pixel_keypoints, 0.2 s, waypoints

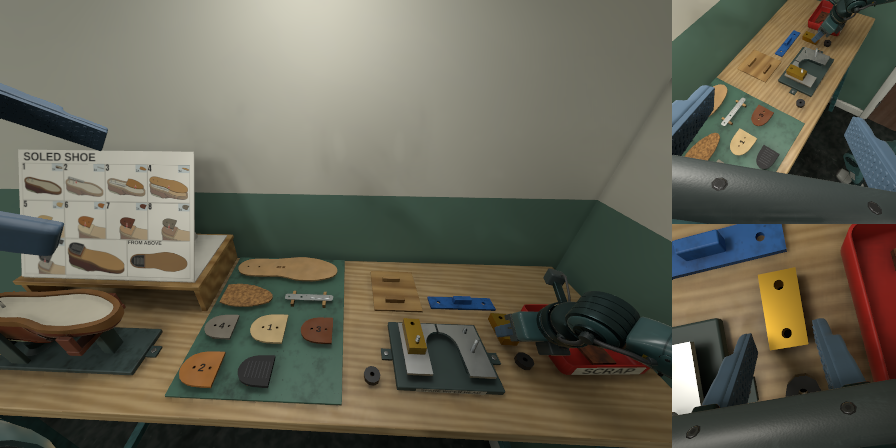R 381 230 551, 3 46 89, 100 1 -3, 48. L -188 -35 179, 72 25 65, 35 68 -64, 110. Base. Camera 532, 0 -84 -54

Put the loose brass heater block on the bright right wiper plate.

R707655548655662540686664537 L052252501 B500500500
